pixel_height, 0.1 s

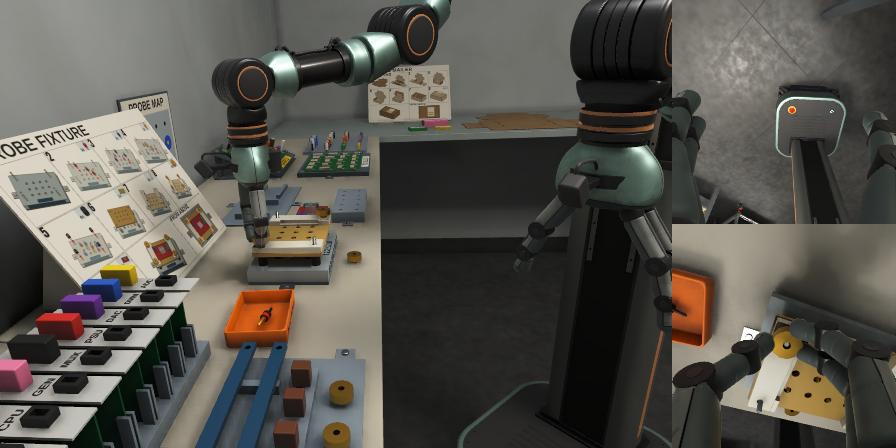R -138 268 692, 0 100 0, -30 0 95, 14, tips 0 -16 145, 12 12 145, -12 17 147. L 249 234 423, 0 100 0, -61 0 79, 126, tips 0 75 145, 12 -74 147, -12 -74 147. Base. Camera 348, -2 35 94, 100 5 0

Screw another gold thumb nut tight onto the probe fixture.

R259233081500500500500t500498500i500502500m500502500 L589282114500500500500 B500500500
